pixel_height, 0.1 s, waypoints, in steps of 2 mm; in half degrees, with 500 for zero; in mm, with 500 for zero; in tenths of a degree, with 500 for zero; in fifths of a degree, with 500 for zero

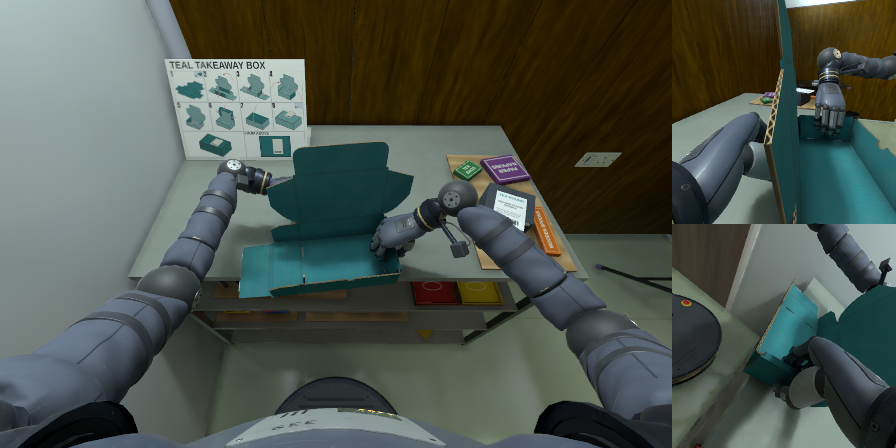R 136 602 335, 0 100 0, -100 0 -6, 15, tips 15 34 123, 21 64 124, 4 65 124, -12 65 122, -28 64 109. L -50 552 437, 57 70 -44, -80 34 -49, 0, tips 14 -40 123, 22 -48 125, 4 -49 125, -12 -51 121, -28 -53 110. Base. Head 0 54. Camera 1438, 0 81 59, 100 0 0

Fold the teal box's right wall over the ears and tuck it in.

R390255419498500500485t501509497i500495498m500497499r500495499l501501500 L316212443t500498499i500498501m500500500r500500500l500500500 B500500500 E499500
